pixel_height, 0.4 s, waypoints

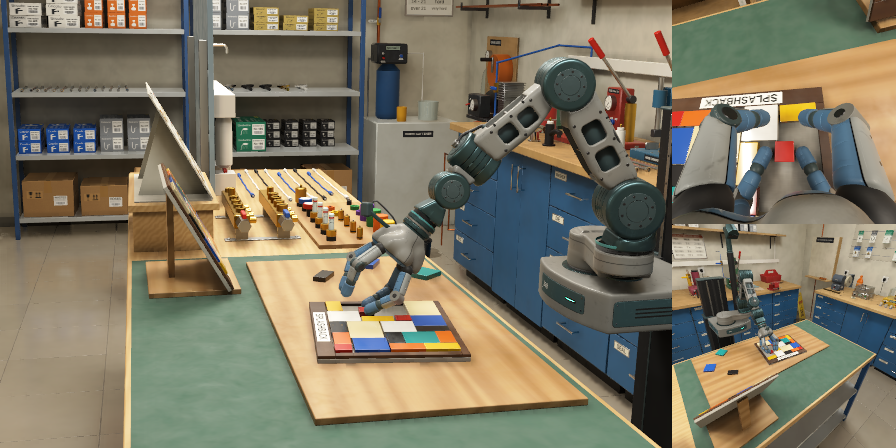R 51 507 1675, -64 76 -14, 50 55 67, 56, tips 0 -38 158, 39 0 157, 0 37 156, -37 0 156. Base. Camera 563, 0 22 98, 100 -1 0

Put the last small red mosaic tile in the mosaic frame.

R360298059490500500499t500501500i499500500m500500501r500500501 B500500500
